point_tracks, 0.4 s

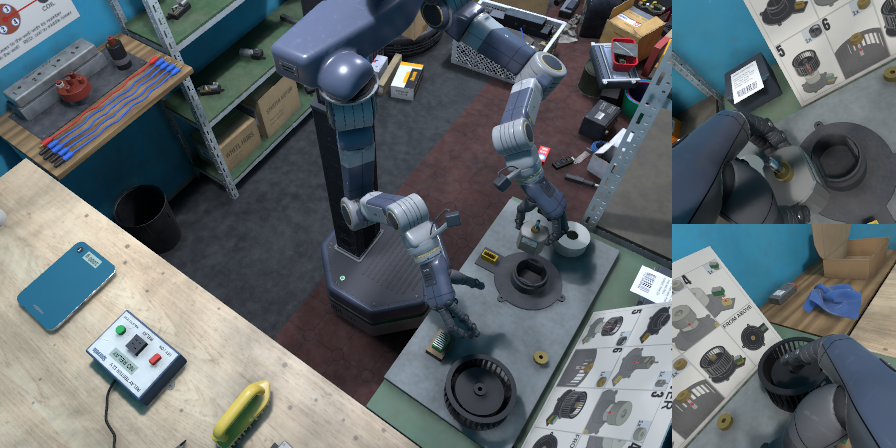R 282 172 1058, 79 51 34, -30 80 -51, 94, tips 15 -8 124, 23 100 126, 7 102 125, -10 40 66, -21 39 59. L 451 17 1183, 0 67 74, -82 -43 38, 53, tips 15 -13 125, 24 -82 125, 5 -81 125, -10 -41 57, -22 -41 51. Base. Camera 2060, -10 -56 -82
0: (430.9, 279.5, 1.018)
1: (478.6, 283.3, 1.087)
2: (469.3, 333.3, 1.029)
3: (0.015, -0.008, 0.124)
4: (0.023, 0.100, 0.126)
5: (0.007, 0.102, 0.125)
6: (-0.010, 0.040, 0.066)
7: (-0.021, 0.039, 0.059)
10: (549.9, 192.5, 1.094)
11: (518.2, 223.5, 1.197)
12: (549.3, 237.5, 1.169)
13: (0.015, -0.013, 0.125)
14: (0.024, -0.082, 0.125)
15: (0.005, -0.081, 0.125)
16: (-0.010, -0.041, 0.057)
17: (-0.022, -0.041, 0.051)
base: (0.000, 0.000, 0.000)

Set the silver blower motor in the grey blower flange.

0: (430.9, 279.2, 1.018)
1: (478.5, 283.0, 1.087)
2: (469.2, 333.0, 1.029)
3: (0.015, -0.009, 0.124)
4: (0.024, 0.103, 0.125)
5: (0.007, 0.102, 0.126)
10: (553.3, 213.7, 1.068)
11: (524.2, 245.0, 1.168)
12: (549.3, 257.1, 1.145)
13: (0.021, -0.066, 0.103)
14: (0.021, -0.053, 0.119)
15: (0.005, -0.053, 0.115)
16: (-0.010, -0.042, 0.056)
17: (-0.021, -0.042, 0.051)
